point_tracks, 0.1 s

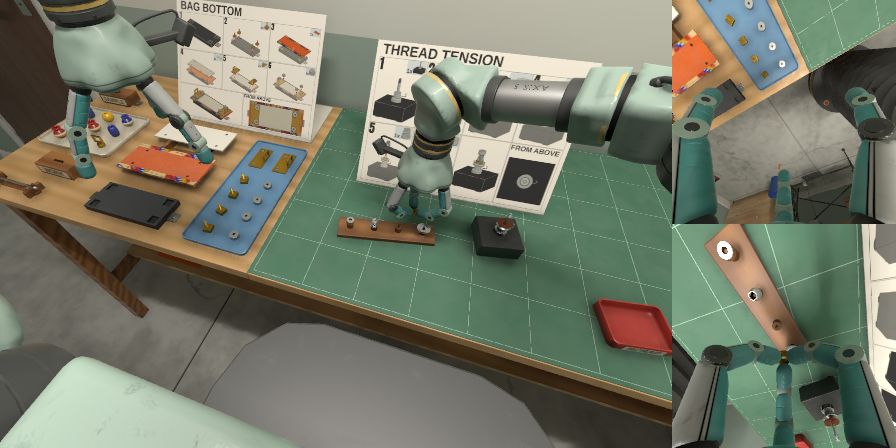R 150 -23 616, 0 64 77, 92 -31 25, 10, tips 0 -13 132, 11 6 133, -12 7 132. L -249 -111 432, 0 64 77, 95 25 -21, 142, tips 0 82 147, 71 -41 147, -71 -41 147. Base. Camera 1332, 0 -64 -77
0: (425.9, 162.3, 0.524)
1: (405.7, 213.5, 0.612)
2: (419.1, 208.8, 0.620)
3: (0.000, -0.013, 0.132)
4: (0.011, 0.006, 0.133)
5: (-0.012, 0.007, 0.132)
10: (100.9, 46.8, 0.340)
11: (202.6, 153.2, 0.415)
12: (103.1, 130.0, 0.448)
13: (0.000, 0.082, 0.147)
14: (0.071, -0.041, 0.147)
15: (-0.071, -0.041, 0.147)
base: (0.000, 0.000, 0.000)

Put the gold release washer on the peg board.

0: (411.5, 169.9, 0.539)
1: (395.9, 217.8, 0.629)
2: (404.7, 214.8, 0.634)
3: (0.000, -0.010, 0.130)
4: (0.007, 0.004, 0.129)
5: (-0.007, 0.004, 0.129)
10: (101.3, 46.7, 0.340)
11: (202.8, 153.1, 0.415)
12: (103.4, 129.9, 0.448)
